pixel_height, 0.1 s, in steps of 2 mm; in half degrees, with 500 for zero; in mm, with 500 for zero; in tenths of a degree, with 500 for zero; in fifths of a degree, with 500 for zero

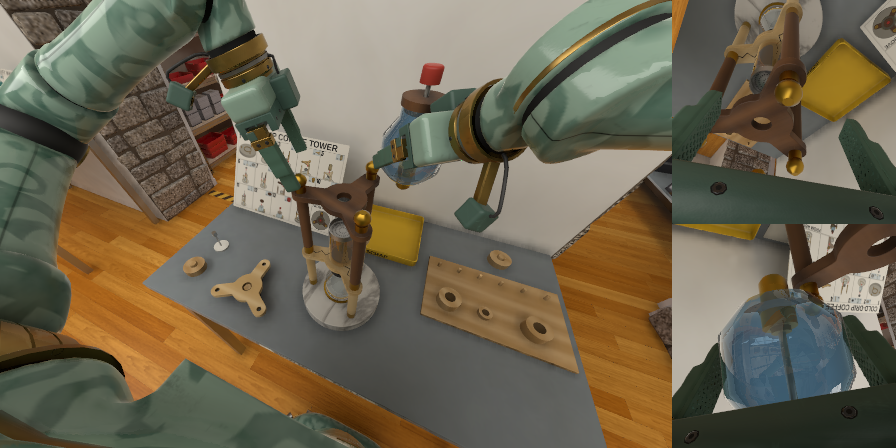R 113 174 310, -21 64 74, -96 0 -27, 92. L -64 185 314, 32 95 3, 0 -3 100, 98. Base. Head 22 46. Camera 1349, 0 72 69, 100 0 0

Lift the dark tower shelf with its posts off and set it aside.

R433175572500503500486 L315166579499515508500 B500500500
